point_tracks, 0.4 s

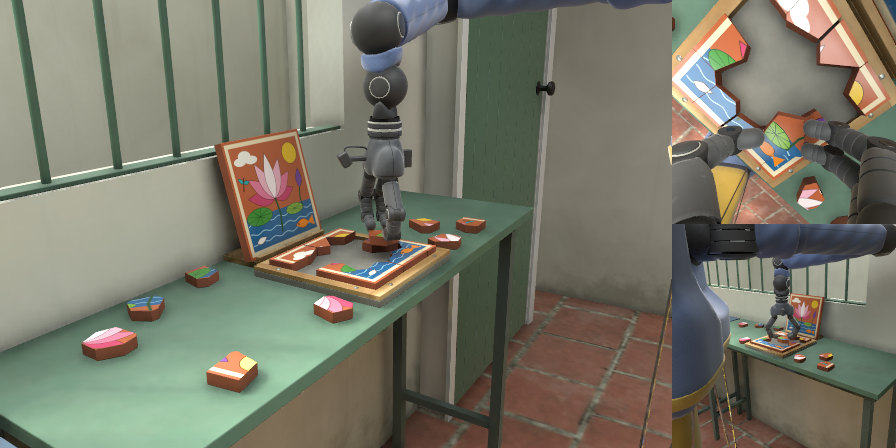R 86 17 1098, 1 96 28, -20 -27 94, 44, tips 0 -35 159, 15 32 161, -15 32 161. Base. Camera 1189, -2 -96 -28
0: (383.0, 167.7, 1.064)
1: (387.0, 237.3, 1.068)
2: (377.3, 227.3, 1.128)
3: (0.000, -0.035, 0.159)
4: (0.015, 0.032, 0.161)
5: (-0.015, 0.032, 0.161)
base: (0.000, 0.000, 0.000)

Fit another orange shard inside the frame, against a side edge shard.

0: (382.5, 170.0, 1.062)
1: (386.1, 238.2, 1.074)
2: (378.8, 230.3, 1.120)
3: (0.000, -0.027, 0.156)
4: (0.015, 0.025, 0.159)
5: (-0.015, 0.026, 0.159)
